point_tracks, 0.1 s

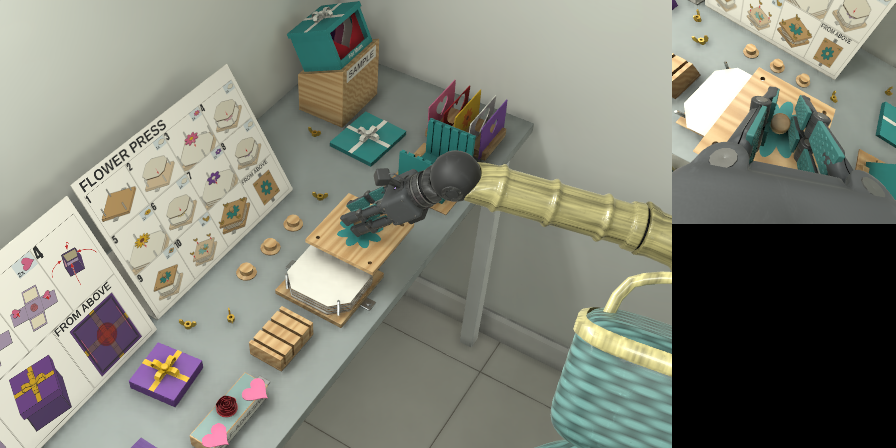R 43 -13 1715, -70 30 65, 33 -68 66, 25. Base. Camera 2143, 0 -69 -72
0: (406.0, 195.6, 1.637)
1: (354.1, 224.0, 1.701)
2: (361.5, 208.0, 1.730)
base: (0.000, 0.000, 0.000)

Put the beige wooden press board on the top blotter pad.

0: (387.5, 211.6, 1.611)
1: (337.6, 235.5, 1.682)
2: (341.0, 228.1, 1.696)
